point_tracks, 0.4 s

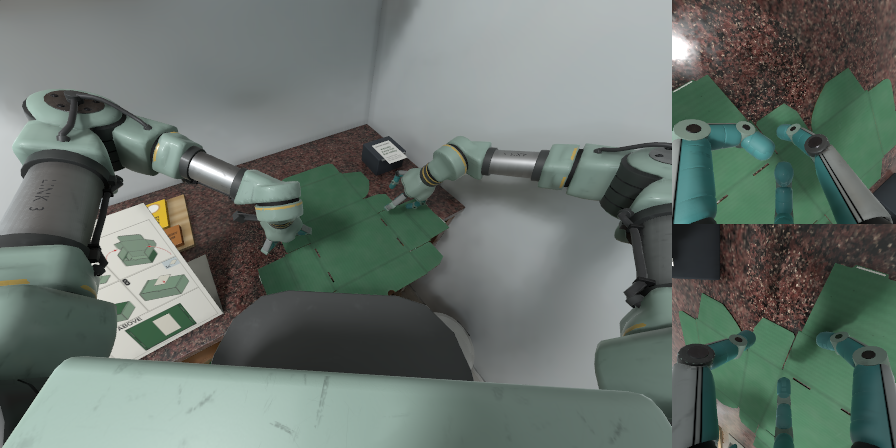R 194 -81 715, -31 27 91, 22 95 -21, 76, tips 0 -45 147, 39 27 147, -39 22 147. L -144 26 611, -19 28 94, -45 -87 17, 10, tips 0 -1 146, 17 -10 108, -16 -9 108. Base. Head 3 54. Camera 1394, 0 -59 -81
0: (420.4, 181.0, 0.606)
1: (391.7, 184.0, 0.725)
2: (400.0, 211.8, 0.705)
3: (0.000, -0.045, 0.147)
4: (0.039, 0.027, 0.147)
5: (-0.039, 0.022, 0.147)
10: (280.3, 219.3, 0.498)
11: (279.8, 227.5, 0.614)
12: (284.4, 237.3, 0.609)
13: (0.000, -0.001, 0.146)
14: (0.017, -0.010, 0.108)
15: (-0.016, -0.009, 0.108)
base: (0.000, 0.000, 0.000)
head: (0.054, 0.934)

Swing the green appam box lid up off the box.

0: (438.1, 183.5, 0.597)
1: (424.3, 198.6, 0.723)
2: (418.8, 221.3, 0.676)
4: (0.039, 0.023, 0.147)
5: (-0.039, 0.023, 0.147)
10: (280.6, 155.1, 0.490)
11: (280.2, 175.9, 0.605)
12: (284.7, 185.1, 0.600)
14: (0.017, -0.009, 0.108)
